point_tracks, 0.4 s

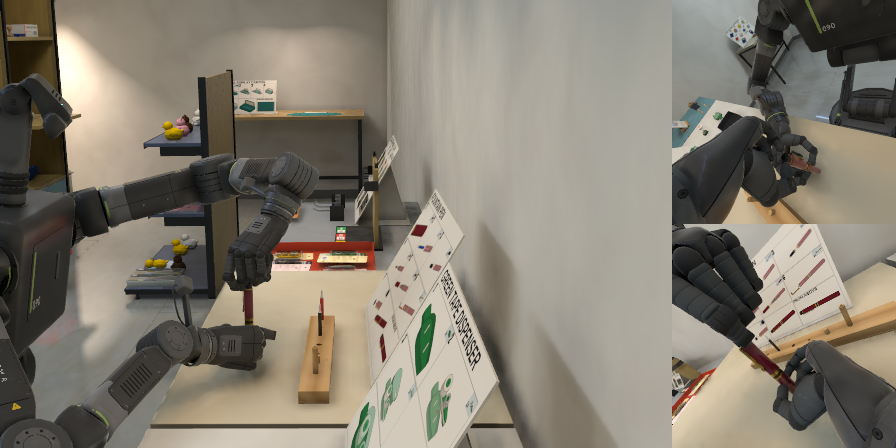R -155 202 1535, 8 8 99, 100 4 -8, 2, tips 17 34 106, 19 58 107, 7 45 63, -10 43 56, -22 41 51. L -154 119 1500, 0 97 23, 64 -18 75, 9, tips 17 -30 106, 18 -64 108, 7 -44 67, -10 -42 59, -22 -41 53. Base. Camera 582, -1 -98 -22
0: (237.2, 337.3, 1.416)
1: (244.1, 333.2, 1.536)
2: (256.2, 333.8, 1.534)
3: (0.017, 0.034, 0.106)
4: (0.019, 0.058, 0.107)
5: (0.007, 0.045, 0.063)
6: (-0.010, 0.043, 0.056)
7: (-0.022, 0.041, 0.051)
10: (246.9, 224.4, 1.472)
11: (254.4, 287.8, 1.511)
12: (242.7, 291.7, 1.489)
13: (0.017, -0.030, 0.106)
14: (0.018, -0.064, 0.108)
15: (0.007, -0.044, 0.067)
16: (-0.010, -0.042, 0.059)
17: (-0.022, -0.041, 0.053)
base: (0.000, 0.000, 0.000)

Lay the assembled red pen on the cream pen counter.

0: (237.1, 339.1, 1.416)
1: (244.7, 335.0, 1.536)
2: (255.5, 335.6, 1.535)
3: (0.019, 0.054, 0.095)
4: (0.023, 0.039, 0.094)
6: (-0.011, 0.042, 0.056)
7: (-0.021, 0.041, 0.051)
10: (247.9, 223.3, 1.475)
11: (248.8, 286.3, 1.516)
12: (250.5, 291.1, 1.487)
14: (0.017, -0.064, 0.108)
15: (0.007, -0.044, 0.074)
16: (-0.010, -0.041, 0.064)
17: (-0.022, -0.040, 0.058)
